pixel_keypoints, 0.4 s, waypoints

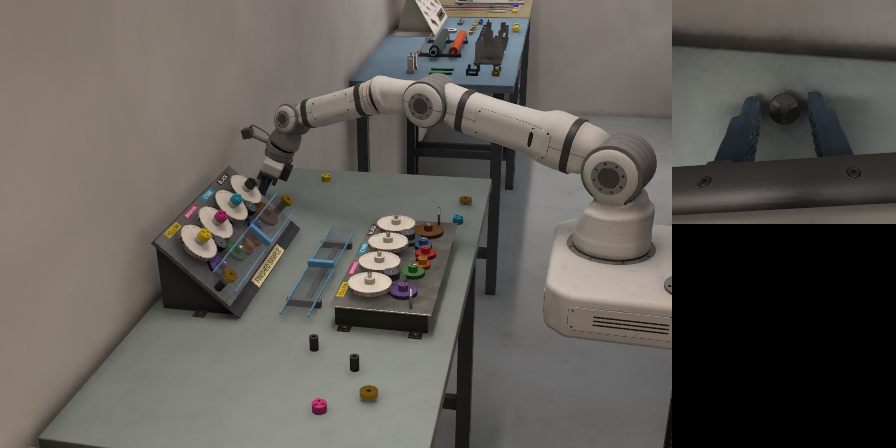R -188 -60 2128, -40 82 41, 9 -41 91, 36. Base. Camera 823, -3 -91 -41

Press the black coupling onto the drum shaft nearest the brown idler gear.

R440399500421465508423459492 B500500500
